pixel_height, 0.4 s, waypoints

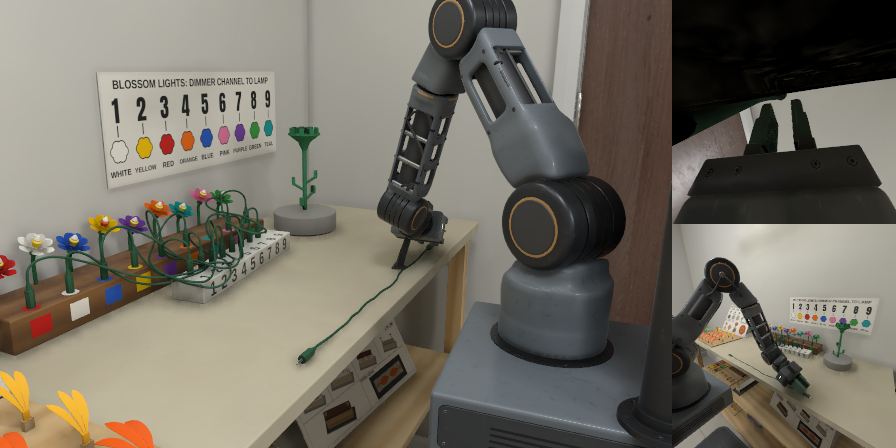R 194 331 1171, 39 47 79, -90 0 44, 20. Base. Camera 366, 0 25 97, 100 0 0

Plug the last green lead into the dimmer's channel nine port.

R428240021500500500500
